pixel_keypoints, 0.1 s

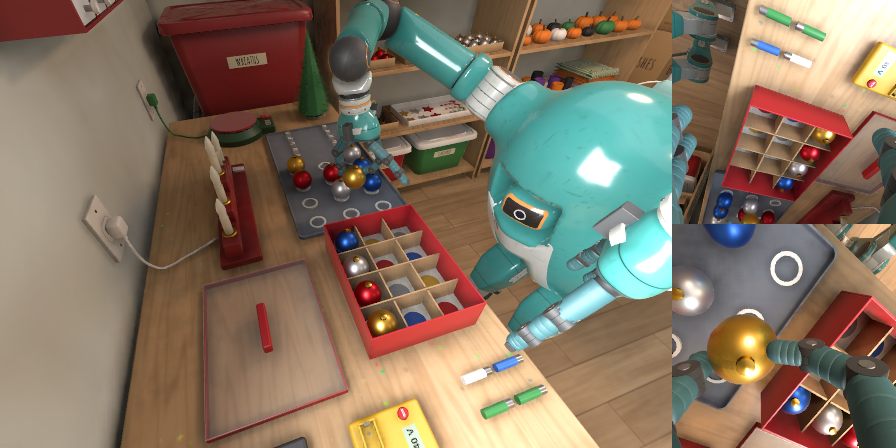R 62 -110 691, 17 75 64, 83 25 -50, 93, tips 0 -61 146, 12 -3 136, -12 102 129. L 248 87 350, -13 56 82, -80 43 -42, 126, tips 0 75 145, 12 -74 147, -12 -74 147. Base. Camera 534, -4 -72 -69

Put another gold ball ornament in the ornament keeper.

R532364438517438442558452447t500507501i500494496m500500500 L822534500682670501748566500 B500500500
